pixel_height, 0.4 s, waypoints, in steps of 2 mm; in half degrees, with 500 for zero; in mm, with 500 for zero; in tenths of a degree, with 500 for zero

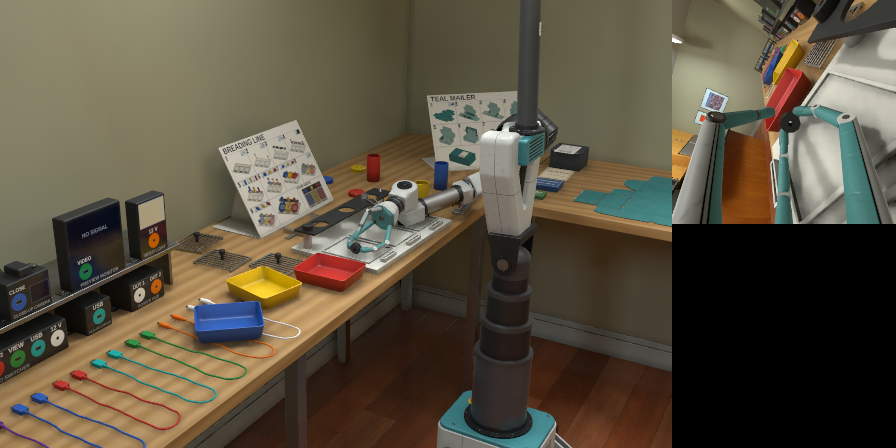R 61 889 2184, -53 22 -82, 10 98 20, 33, tips 0 -22 199, 20 11 200, -20 11 200. Base. Camera 1794, 0 35 93, 100 0 0

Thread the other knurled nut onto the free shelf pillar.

R356246448500500499485i490498498m511499498 B500500500
